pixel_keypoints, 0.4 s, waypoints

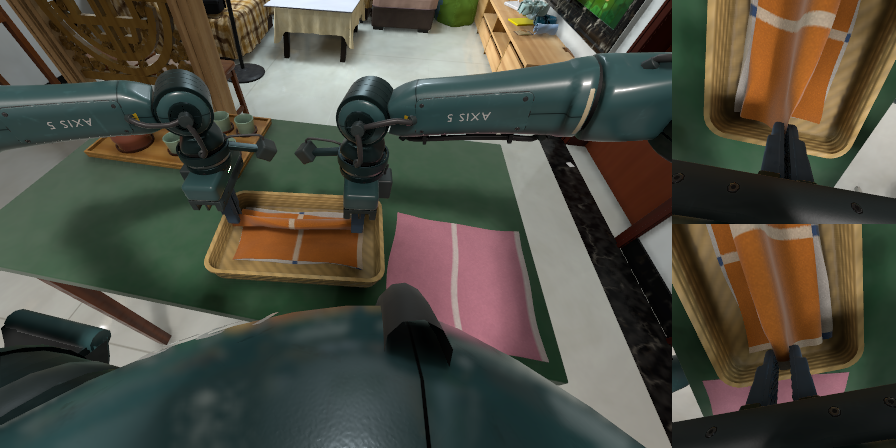R 38 -4 488, 1 62 79, 7 -78 62, 14. L -185 -17 496, 0 62 78, -6 78 -62, 3. Base. Head 12 52. Camera 457, 0 -62 -79

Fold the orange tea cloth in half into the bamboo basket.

R525415504520503504520485498 L374404503395493496400476504 B500500500
